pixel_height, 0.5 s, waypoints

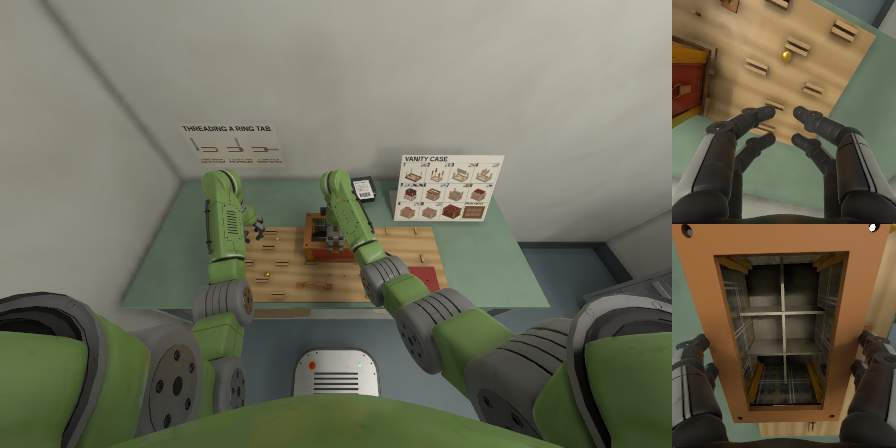R 0 734 464, 0 100 0, 0 0 -100, 126, tips 19 -85 139, 18 85 139, -18 85 139, -18 -85 139. L -301 687 414, 0 100 0, -94 0 -35, 19, tips 18 17 147, 18 -18 147, -18 -18 147, -18 17 147. Base. Head 0 56. Camera 873, 0 83 56, 100 0 0

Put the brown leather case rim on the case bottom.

R335231129500500500500t500526509i500461511m500461511r500534510 L251234186500500500501t500500500i500499500m500499500r500501500 B500500500 E501500
